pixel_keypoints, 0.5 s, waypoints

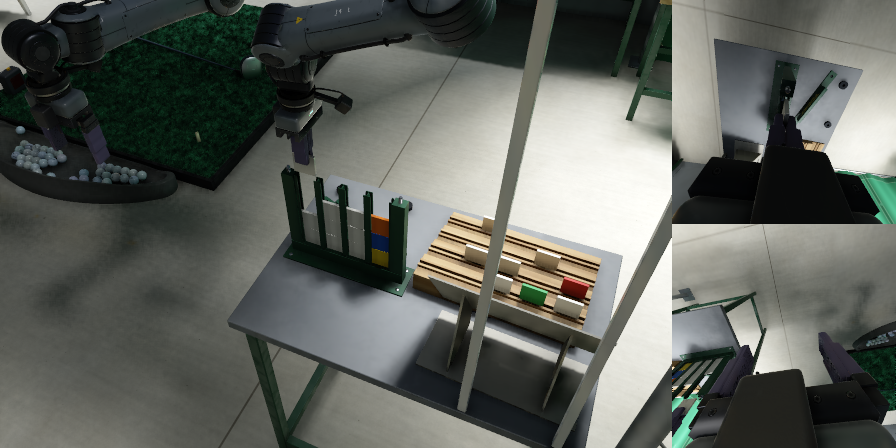R -474 -140 1094, 6 69 72, -90 -28 34, 94. L -63 -133 1152, 5 69 72, 43 -66 61, 5. Base. Camera 1022, -6 -69 -72

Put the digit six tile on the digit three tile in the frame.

R219304500 L464355534472422529467431533 B500500500
